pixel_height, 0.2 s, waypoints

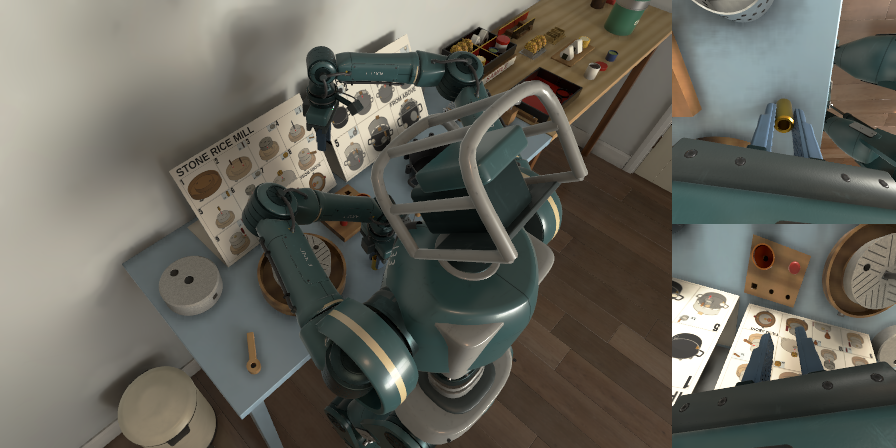R -22 752 824, 2 100 -1, -28 -1 -96, 28. L 118 996 632, 0 100 0, 48 0 -87, 21. Base. Camera 1032, 1 80 60, 100 -1 0

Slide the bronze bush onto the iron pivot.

L375256049500500500479 B500500500
